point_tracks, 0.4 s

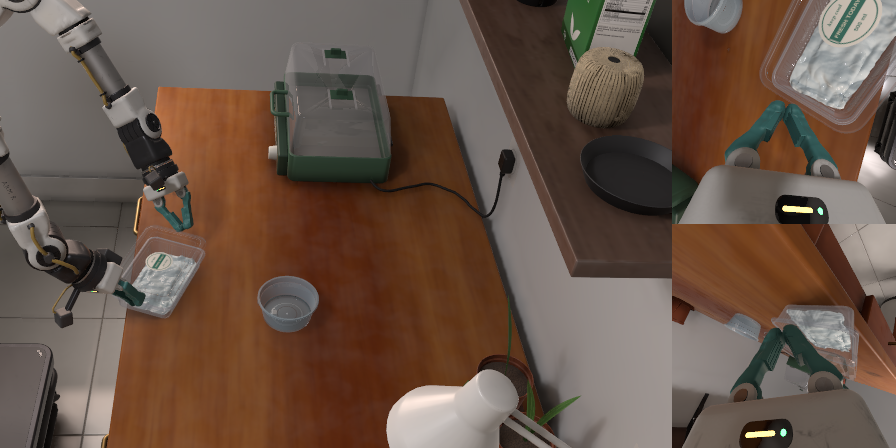R -343 125 1462, 58 48 66, -76 3 64, 0. L -287 0 1614, 39 91 14, -90 35 26, 0. Camera 1141, 9 -75 -65
0: (79.1, 265.1, 1.383)
1: (137.3, 296.8, 1.455)
2: (130.1, 296.5, 1.468)
10: (155.3, 164.2, 1.597)
11: (177.8, 224.7, 1.617)
12: (186.9, 221.0, 1.612)

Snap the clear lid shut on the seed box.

0: (82.3, 268.3, 1.392)
1: (139.5, 300.1, 1.465)
2: (132.2, 300.0, 1.477)
10: (154.0, 171.6, 1.599)
11: (176.3, 231.9, 1.619)
12: (185.4, 228.3, 1.614)
